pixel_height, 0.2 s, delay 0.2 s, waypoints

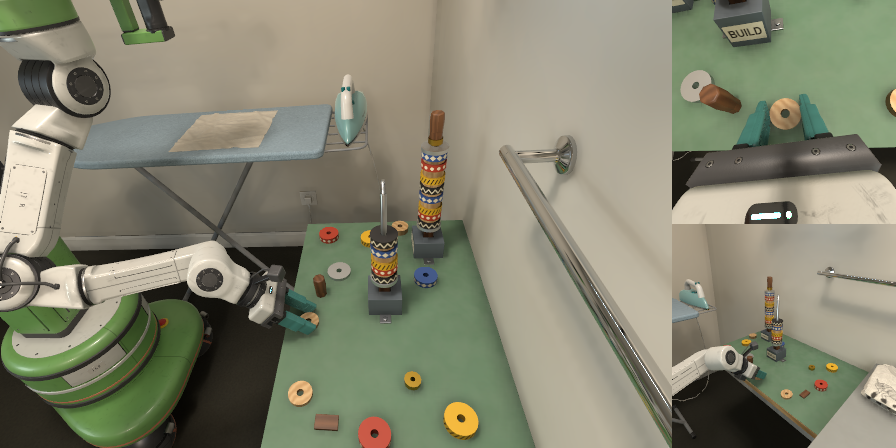R -116 621 480, 72 69 2, 3 0 -100, 43. Base. Camera 640, -6 62 78, 100 9 0

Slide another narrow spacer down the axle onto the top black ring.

R306300071500499500490 B500500500
